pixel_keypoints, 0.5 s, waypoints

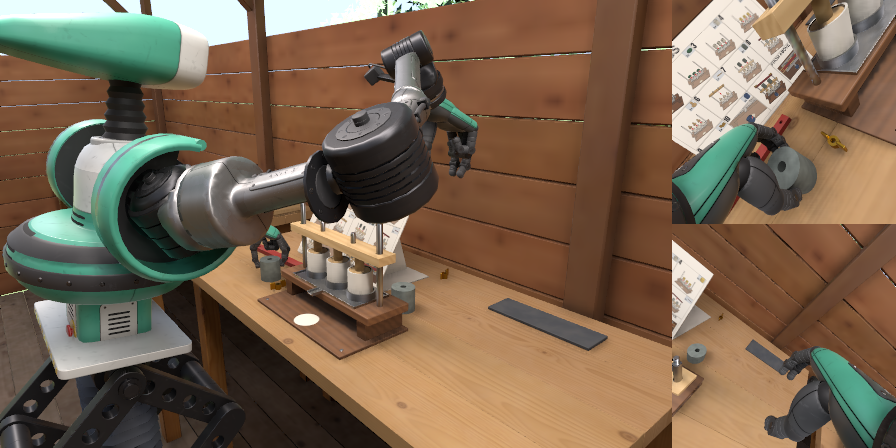R 189 -92 874, 3 96 28, 81 -19 56, 60, tips 15 9 124, 23 84 125, 6 84 125, -10 40 66, -21 39 59. L -191 111 1416, 3 96 28, -98 9 -20, 52, tips 15 -14 125, 24 -82 125, 6 -81 125, -10 -40 65, -21 -40 59. Base. Camera 553, -3 -96 -28

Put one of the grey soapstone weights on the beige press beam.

R607318500t500500500r500500500l500500500 L431484495425546496443543494t501476495i499514498m500515497r500500495l501500495 B500500500
